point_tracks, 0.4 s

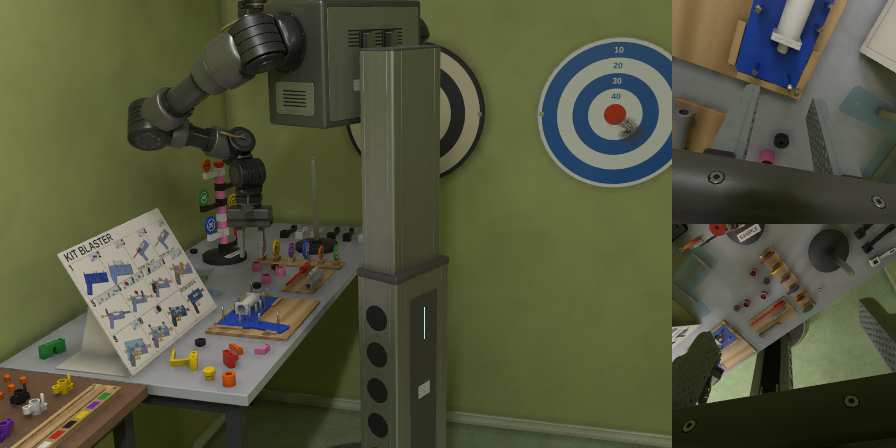R -233 -521 2325, 3 97 25, 66 -21 72, 110. L -217 73 1997, 3 97 25, -99 -1 14, 38. Base. Camera 716, -3 -97 -25
0: (255.2, 8.1, 2.295)
1: (241.1, 50.5, 2.278)
2: (272.9, 48.5, 2.371)
10: (248.4, 206.2, 1.967)
11: (239.9, 251.2, 2.001)
12: (261.8, 251.6, 1.993)
base: (0.000, 0.000, 0.000)

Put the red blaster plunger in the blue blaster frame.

0: (256.3, 7.8, 2.295)
1: (242.2, 50.2, 2.278)
2: (273.9, 48.3, 2.372)
10: (248.7, 205.9, 1.968)
11: (240.3, 250.9, 2.002)
12: (262.2, 251.3, 1.994)
base: (-0.014, 0.001, -0.151)
